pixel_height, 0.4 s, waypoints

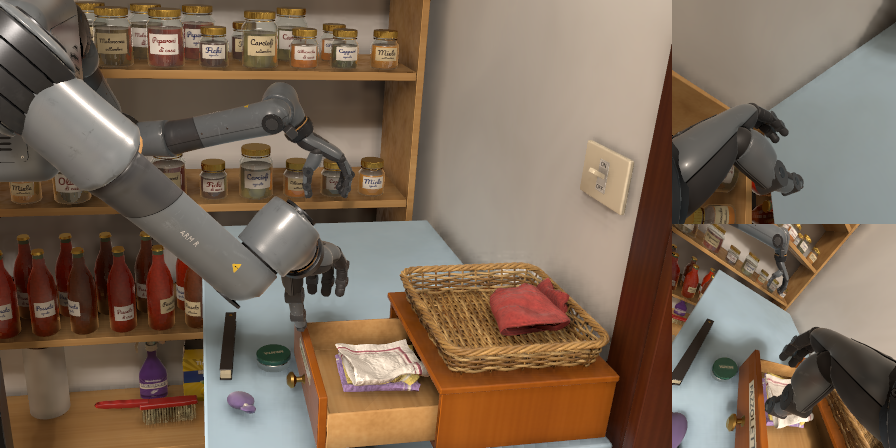R -19 478 921, 9 97 22, 29 -24 93, 61, tips 17 8 124, 27 85 125, 6 86 125, -16 86 121. L -2 504 1508, 0 100 -1, -96 -1 -28, 62, tips 17 -7 123, 27 -86 124, 6 -86 125, -16 -86 121. Base. Camera 630, 1 36 93, 100 -4 0

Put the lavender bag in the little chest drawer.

R275314140498548505501t500499500i500501500m500501500r500501500 L325190126500500500499t500500500i500500500m500500500r500500500 B500500500
